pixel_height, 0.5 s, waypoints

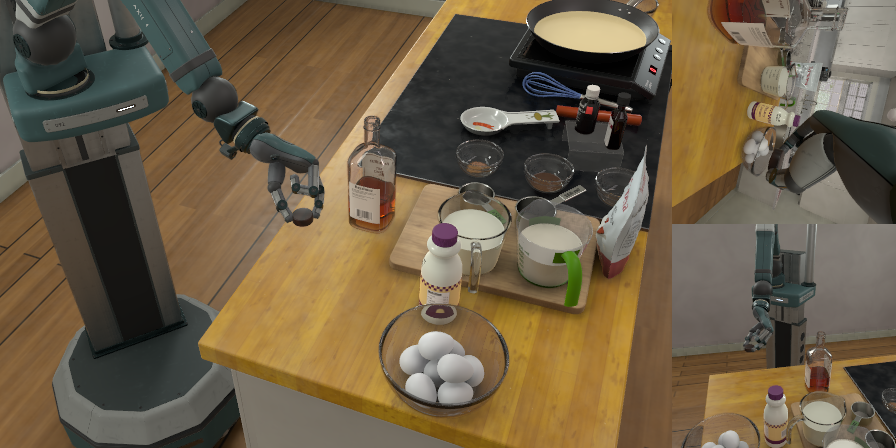R -80 742 899, 15 60 -79, 98 0 18, 16, tips 15 26 124, 15 69 125, 6 45 63. Camera 937, -2 65 76, 100 3 0

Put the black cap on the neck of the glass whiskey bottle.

R326140264500481500485t501514497i502486497m500500500
